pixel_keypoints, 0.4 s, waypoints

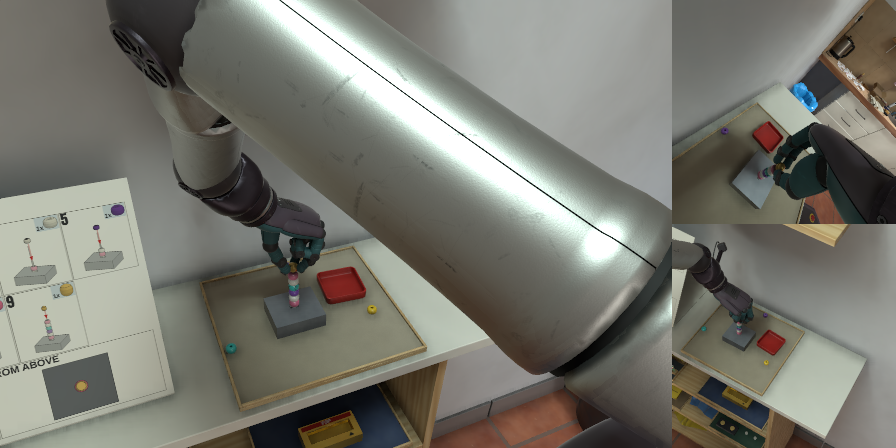R -65 59 804, -2 82 58, 84 -30 46, 6, tips 15 36 124, 24 56 125, 6 57 125, -9 40 60, -21 40 54. Camera 630, 2 -82 -57

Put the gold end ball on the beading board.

R453457498451563497460554500t500507498i499496499m500497499r499501498l500501498
